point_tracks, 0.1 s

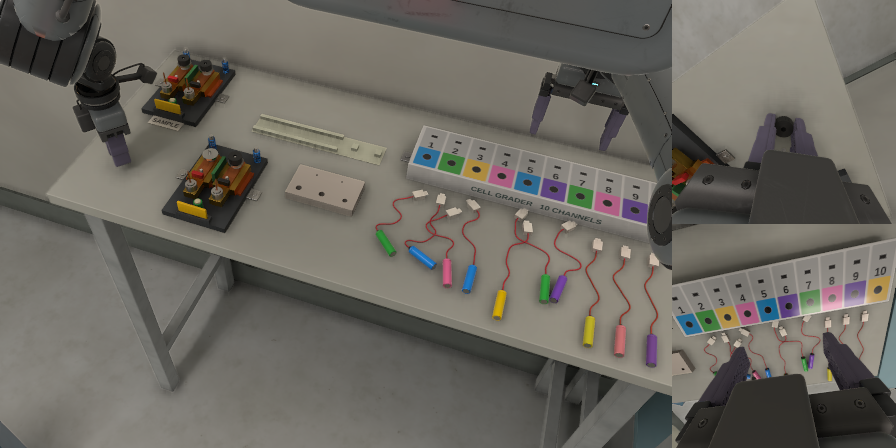R 359 -142 953, -2 64 77, 94 27 -19, 94. L -391 -128 1119, -3 64 77, -50 -68 54, 23. Base. Camera 819, 2 -64 -77
0: (596.4, 64.6, 0.861)
1: (531.9, 121.2, 0.964)
2: (607.6, 139.0, 0.942)
10: (100.1, 99.0, 1.027)
11: (114.0, 144.5, 1.130)
12: (121.5, 159.1, 1.107)
base: (0.000, 0.000, 0.000)

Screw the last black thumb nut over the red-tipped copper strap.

0: (596.8, 64.6, 0.860)
1: (532.3, 121.2, 0.964)
2: (608.0, 139.0, 0.941)
10: (114.4, 88.7, 1.007)
11: (127.1, 136.8, 1.109)
12: (135.2, 149.8, 1.089)
